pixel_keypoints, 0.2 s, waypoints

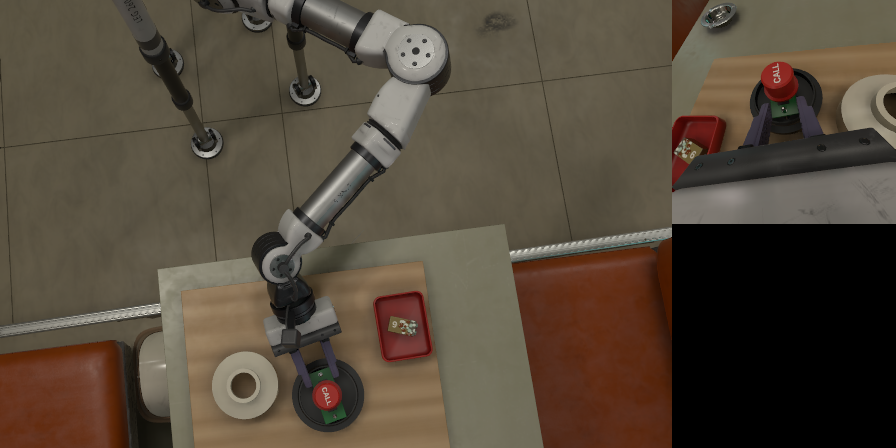R -26 243 1188, 28 86 42, -94 34 -6, 35. Camera 2121, 0 -18 -98

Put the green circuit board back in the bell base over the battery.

R461633501503710502463732501
